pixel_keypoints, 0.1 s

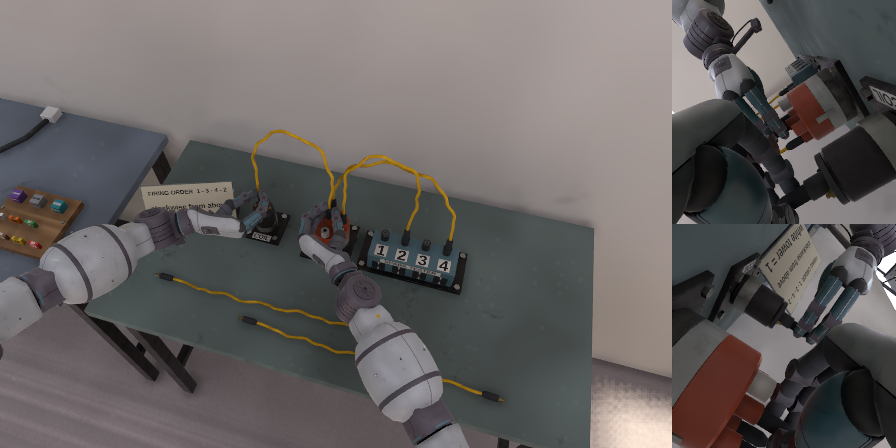R -18 -28 1228, 22 -82 53, -97 -18 14, 7, tips 22 44 153, 36 73 155, 12 70 155. L -198 -67 1266, 61 -67 43, -79 -49 36, 6, tips 20 -47 152, 33 -76 156, 7 -71 154. Camera 1149, -2 -56 -83

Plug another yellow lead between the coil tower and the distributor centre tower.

R481547505497486506489484506t502521493i496489496m496489494 L388509505419458505424463507t503482493i499512495m500508495
